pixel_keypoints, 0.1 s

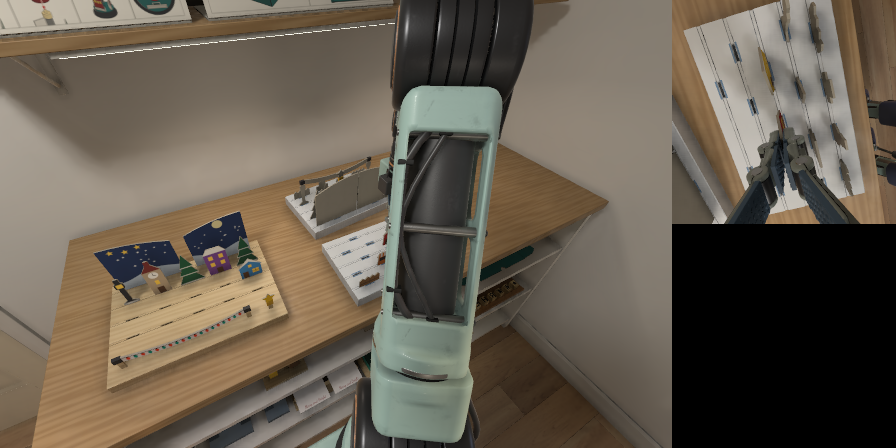R 145 9 772, 0 74 68, 46 60 -66, 2. Base. Head -27 43. Camera 636, 0 -73 -68

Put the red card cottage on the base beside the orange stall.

R562451508553505504557510510 E501500
